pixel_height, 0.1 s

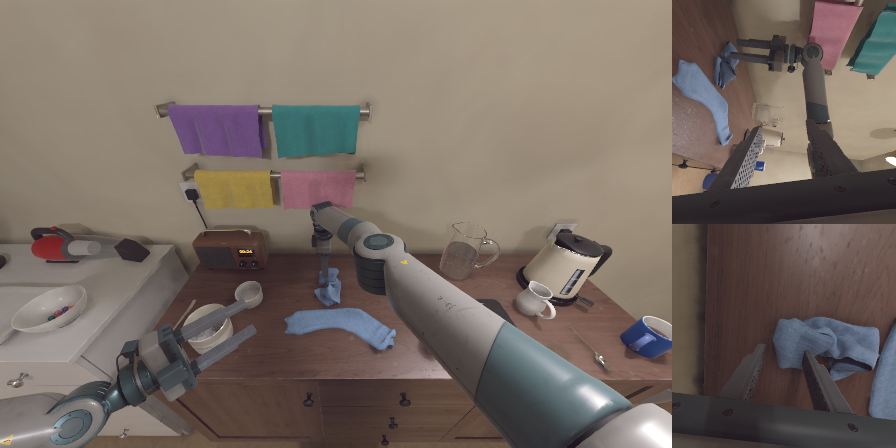R -40 655 625, 0 100 0, 1 0 -100, 55. L -200 457 285, 75 5 66, -13 -97 22, 64. Base. Head 0 35. Camera 802, 0 58 82, 100 0 0

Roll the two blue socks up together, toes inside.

R325268146 L244318345 B500500500 E499500
